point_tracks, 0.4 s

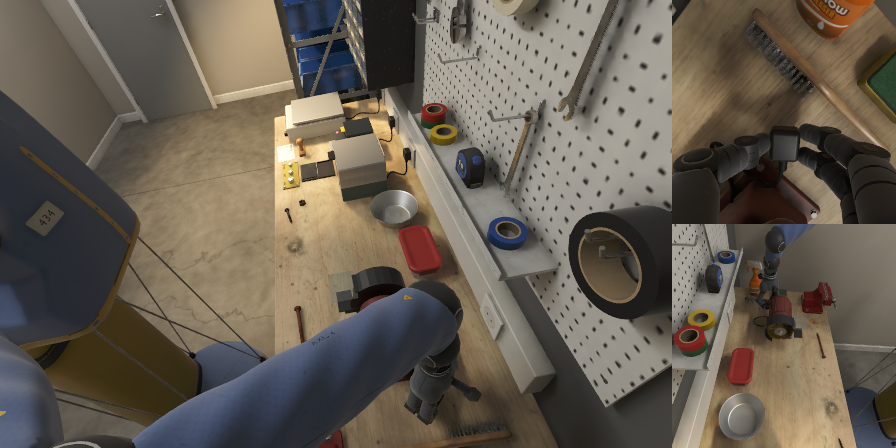R 215 374 747, 19 68 70, -67 62 -42, 30, tips 0 -26 175, 15 26 177, -15 26 178. Camera 885, -15 -68 -72
0: (433.6, 373.3, 0.662)
1: (439.0, 384.5, 0.757)
2: (426.7, 403.2, 0.736)
3: (0.000, -0.026, 0.175)
4: (0.015, 0.026, 0.177)
5: (-0.015, 0.026, 0.178)

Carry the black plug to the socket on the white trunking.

0: (435.5, 348.5, 0.652)
1: (450.0, 361.3, 0.740)
2: (445.7, 377.2, 0.725)
3: (0.000, -0.004, 0.167)
4: (0.015, 0.008, 0.171)
5: (-0.015, 0.007, 0.172)
